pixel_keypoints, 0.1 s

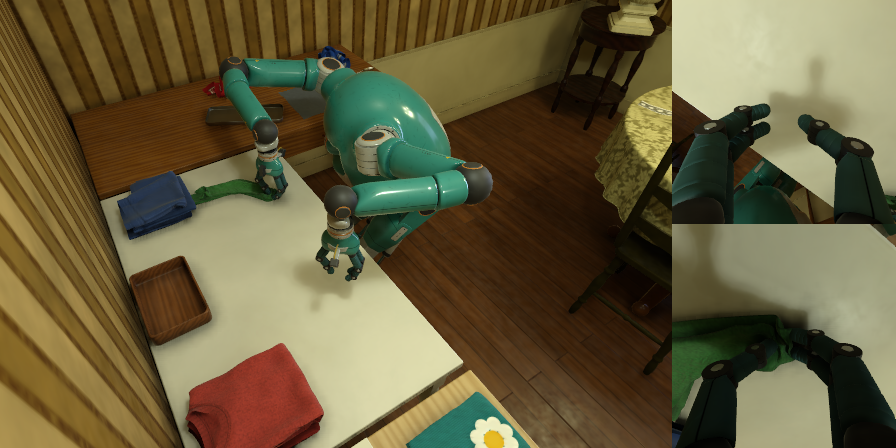R -209 -103 1436, -2 69 72, 90 33 -29, 13, tips 0 -16 144, 12 14 146, -12 15 146. L 11 117 1095, 0 70 72, -97 -17 17, 30, tips 0 24 146, 12 -23 146, -12 -23 147. Base. Camera 958, -1 -71 -71

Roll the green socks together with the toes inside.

R432408501431450500438453502t500503501i500496500m500496500 L503520500492566501514571499t500499499i500500500m500500500 B500500500
